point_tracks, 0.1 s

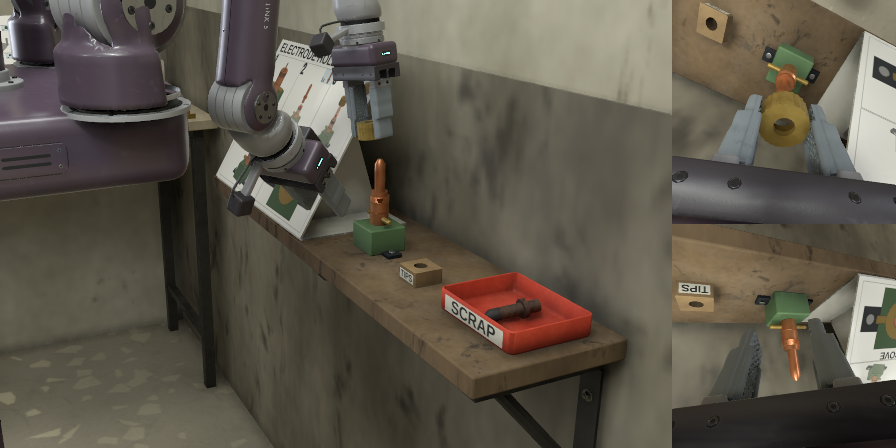R -16 -32 1128, 41 48 78, -82 -18 54, 45. L 52 -140 1212, 12 96 25, -62 -13 77, 41. Base. Camera 438, 0 -95 -32
0: (283.1, 151.5, 1.035)
1: (343.1, 203.6, 1.110)
2: (304.5, 195.8, 1.145)
10: (361.6, 44.7, 1.182)
11: (357.4, 126.9, 1.236)
12: (384.4, 128.5, 1.188)
base: (0.000, 0.000, 0.000)

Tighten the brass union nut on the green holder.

0: (283.4, 151.1, 1.034)
1: (343.3, 203.3, 1.109)
2: (304.6, 195.5, 1.145)
10: (375.6, 52.2, 1.176)
11: (372.0, 134.6, 1.218)
12: (384.0, 135.8, 1.206)
